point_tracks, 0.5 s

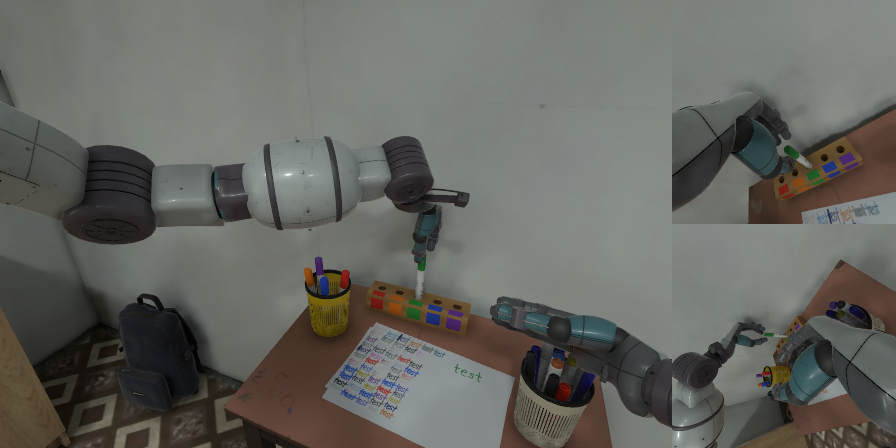R 236 122 517, -84 -23 49, 45 20 87, 40, tips 21 28 153, 33 88 155, 9 88 154. L 187 53 814, 3 87 50, -42 46 -78, 30, tips 21 -33 153, 34 -84 155, 9 -83 154. Base. Camera 595, -2 -89 -45
0: (612.8, 346.8, 0.458)
1: (506.1, 312.4, 0.491)
2: (508.7, 312.1, 0.543)
3: (0.021, 0.028, 0.153)
4: (0.033, 0.088, 0.155)
5: (0.009, 0.088, 0.154)
10: (426.7, 197.3, 0.754)
11: (418.7, 253.6, 0.795)
12: (424.4, 241.6, 0.834)
13: (0.021, -0.033, 0.153)
14: (0.034, -0.084, 0.155)
15: (0.009, -0.083, 0.154)
base: (0.000, 0.000, 0.000)

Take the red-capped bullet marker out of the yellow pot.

0: (612.7, 347.0, 0.457)
1: (505.9, 312.6, 0.490)
2: (508.5, 312.3, 0.543)
10: (396.0, 181.5, 0.707)
11: (385.2, 241.8, 0.747)
12: (393.4, 230.3, 0.786)
15: (0.009, -0.084, 0.154)
